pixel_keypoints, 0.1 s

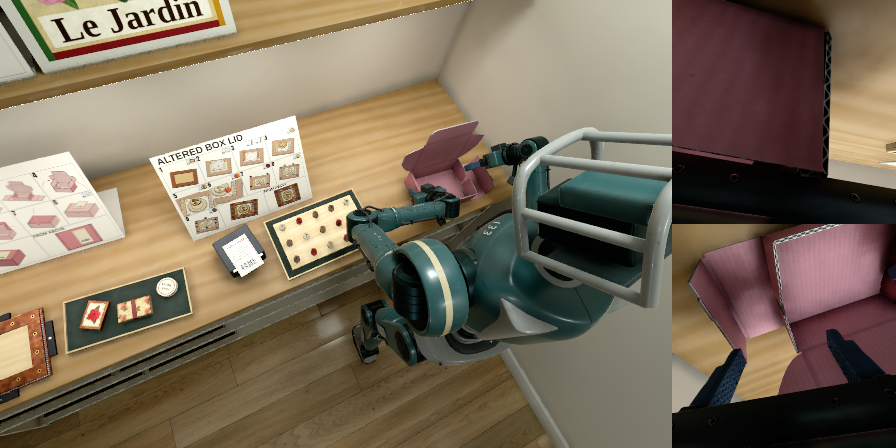R 499 -205 1172, -39 8 92, -89 22 -40, 90. L 280 -118 1206, -31 -32 89, -93 29 -22, 9. Base. Camera 1063, 9 -40 -91

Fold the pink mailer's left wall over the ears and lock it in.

R672398500652408500631415498 L593466510573451508577449506
